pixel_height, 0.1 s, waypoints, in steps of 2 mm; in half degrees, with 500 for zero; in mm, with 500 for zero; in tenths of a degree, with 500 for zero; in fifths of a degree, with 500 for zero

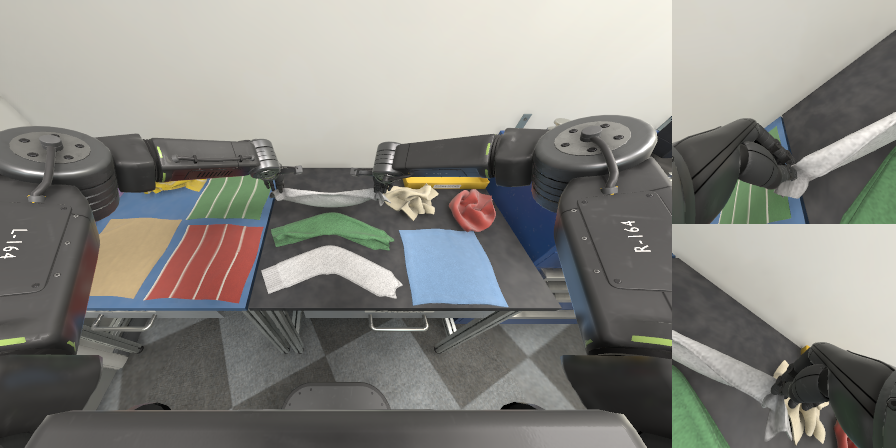R 128 465 523, 1 100 3, 21 -3 98, 0, tips 11 43 103, 18 38 104, 2 43 107, -10 38 103, -23 40 92. L -172 465 532, 0 100 3, 18 3 -98, 0, tips 12 -32 105, 18 -43 106, 4 -41 106, -11 -38 102, -24 -40 92. Base. Head 0 50. Camera 1396, 0 77 64, 100 0 0

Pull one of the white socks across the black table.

R379199471499500500500t508534475i497479487m503485491r500501500l500500500 L276197471499500500501t507459473i496525487m500512493r500499500l500500500 B500500500 E501500
